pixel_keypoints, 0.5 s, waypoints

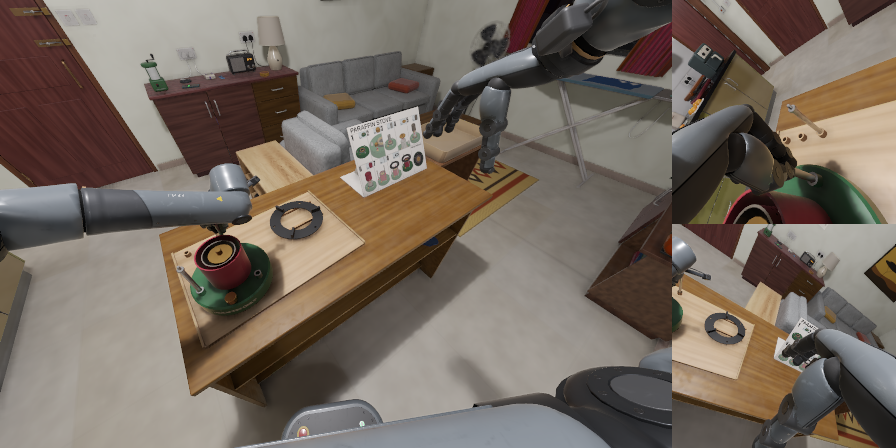R 195 -126 357, 0 68 73, -36 -68 63, 96, tips 17 -13 122, 29 106 123, 6 107 125, -18 107 121. L -348 12 677, -7 75 66, 93 28 -23, 0, tips 16 -39 123, 23 -47 124, 6 -57 124, -14 -43 56. Camera 660, 0 -69 -73

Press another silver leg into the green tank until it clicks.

R658242506648408504596359504 L375464523389513520384510520t506465481i499518491m500520490r500500500
